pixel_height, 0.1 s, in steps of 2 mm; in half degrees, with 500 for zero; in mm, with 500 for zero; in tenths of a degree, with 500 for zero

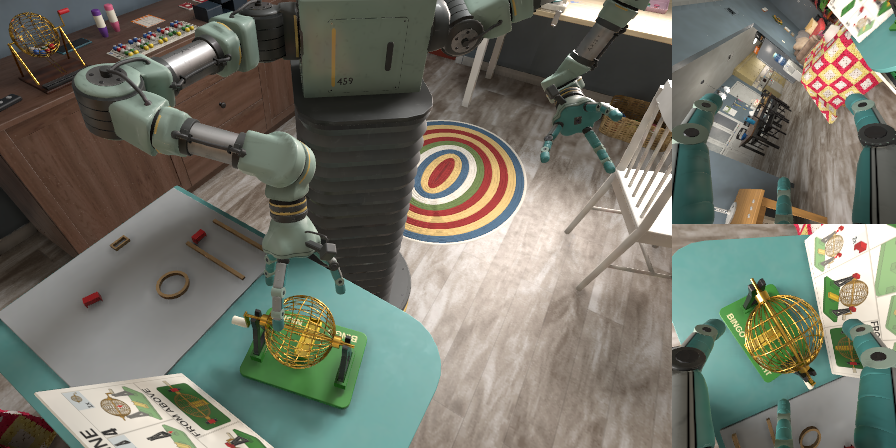R -62 591 364, 5 91 -42, -97 -6 -24, 141, tips 0 -79 146, 68 39 147, -68 39 147. L 532 490 659, -12 7 -99, -90 41 14, 142, tips 0 82 147, 71 -41 147, -71 -41 147. Base. Camera 1591, 1 74 67, 100 -1 0

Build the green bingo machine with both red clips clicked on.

R287283510501504499478t500513500i490494500m510495500 L588147550500500500500 B500500500
